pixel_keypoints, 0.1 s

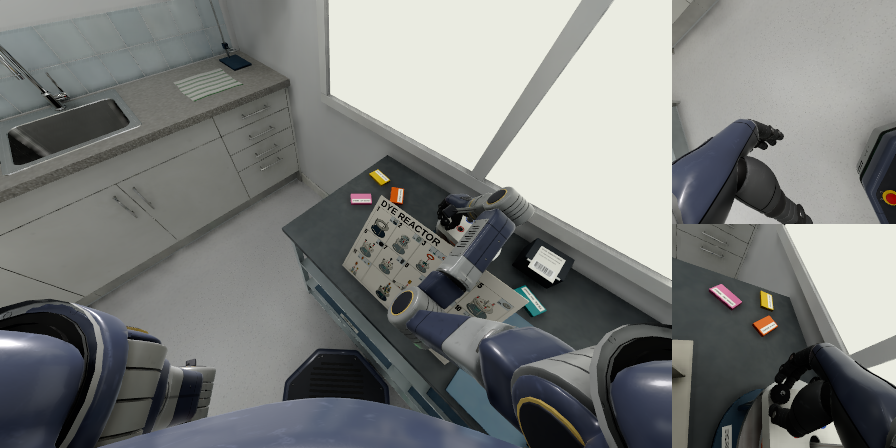R 345 -8 724, 1 57 82, -7 -82 57, 26, tips 15 27 124, 24 68 125, 6 68 126, -10 41 63, -22 39 57. L -467 603 770, 43 79 44, 71 1 -70, 96, tips 15 12 123, 21 -106 124, 4 -106 125, -13 -107 122, -28 -104 102. Base. Camera 1570, 0 -57 -82

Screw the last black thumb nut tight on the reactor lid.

R624456502611501507603488496t500501500i500500500m500500500r500500502l500500502 L334741500 B500500500
